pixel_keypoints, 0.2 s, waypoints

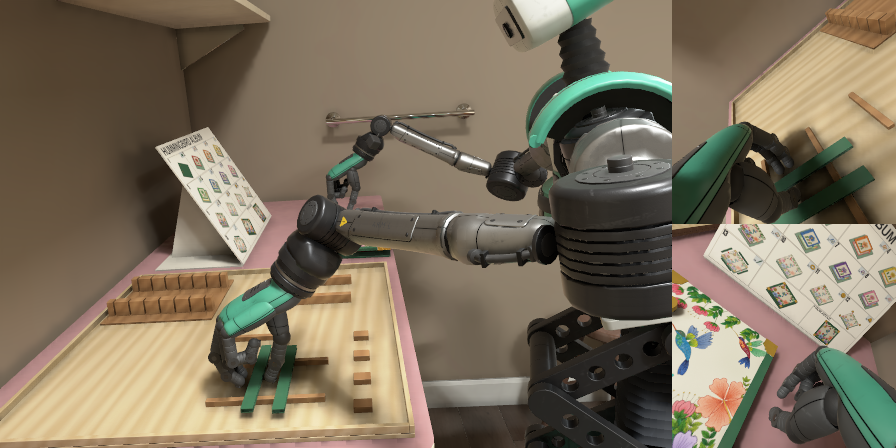R 20 -43 1417, 8 96 26, -99 5 10, 4, tips 16 33 124, 16 60 125, 6 44 75, -10 40 66, -22 39 59. L -102 188 715, 3 97 26, 100 -2 -4, 23, tips 15 -28 124, 23 -66 125, 6 -66 126, -10 -40 67, -21 -39 60. Base. Camera 385, -7 -96 -26

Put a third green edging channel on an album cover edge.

R503403500513473500501474500t500500500i500501500m500500500r500500500l500500500 L412593502434725502404726502t500500500i500500500m500500500r499500500l500500500 B500500500
